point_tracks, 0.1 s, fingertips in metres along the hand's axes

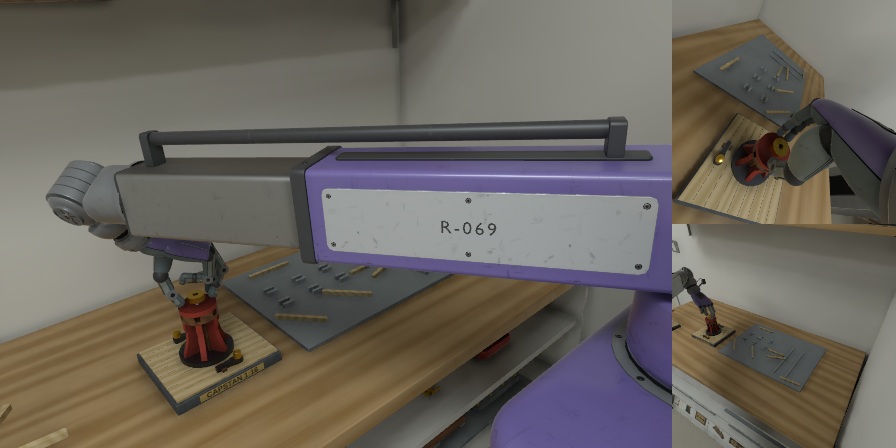R -221 109 758, 8 91 40, 83 -28 48, 35, tips 15 22 122, 23 72 123, 7 72 122, -9 30 75, -18 31 66. Base. Camera 498, -7 -93 -37
0: (178.7, 222.2, 0.710)
1: (177.1, 298.2, 0.745)
2: (211.2, 286.0, 0.771)
3 thumb: (0.015, 0.022, 0.122)
4 index: (0.023, 0.072, 0.123)
5 middle: (0.007, 0.072, 0.122)
6 ring: (-0.009, 0.030, 0.075)
7 little: (-0.018, 0.031, 0.066)
base: (0.000, 0.000, 0.000)

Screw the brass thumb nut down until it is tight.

0: (179.0, 220.8, 0.713)
1: (180.1, 299.6, 0.737)
2: (207.4, 283.8, 0.778)
4 index: (0.023, 0.073, 0.123)
6 ring: (-0.008, 0.032, 0.078)
7 little: (-0.018, 0.033, 0.070)
